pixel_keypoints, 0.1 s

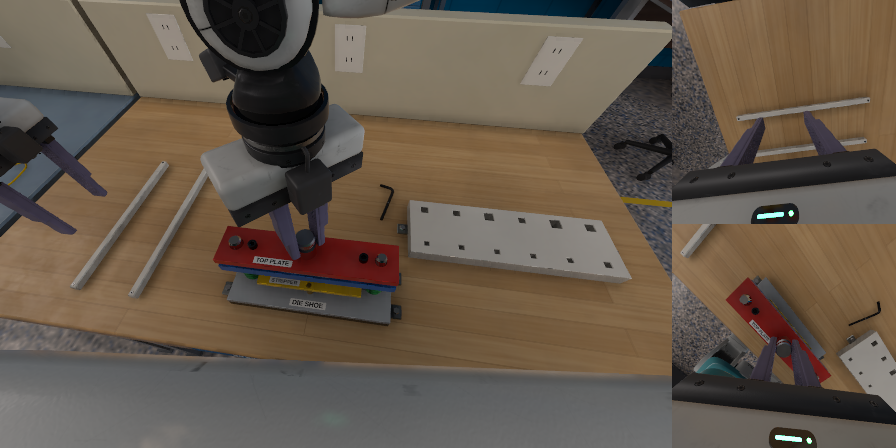R -42 23 345, -1 55 84, 83 -46 31, 27. L -449 -28 454, 0 56 83, 14 -82 55, 73. Camera 449, 0 -56 -83

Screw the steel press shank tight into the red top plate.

R457434495453529513485525477 L174396498
